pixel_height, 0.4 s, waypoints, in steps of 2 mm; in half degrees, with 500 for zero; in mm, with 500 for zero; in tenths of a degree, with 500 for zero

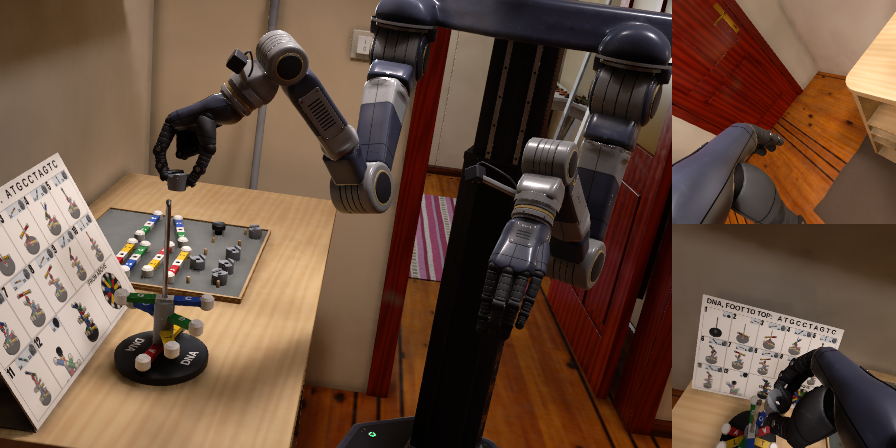R -196 354 1067, -10 93 -36, -96 0 27, 23, tips 15 27 124, 24 66 125, 6 65 125, -10 43 56, -22 42 51. L 292 466 952, 0 100 0, 41 0 91, 96, tips 15 12 123, 21 -106 124, 4 -106 125, -13 -107 122, -28 -104 102. Base. Camera 1417, 4 35 93, 99 -12 0

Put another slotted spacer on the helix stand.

R172180530505499499485t501513497i499495498m500492497r500499500l500500500 L494310475 B500500500
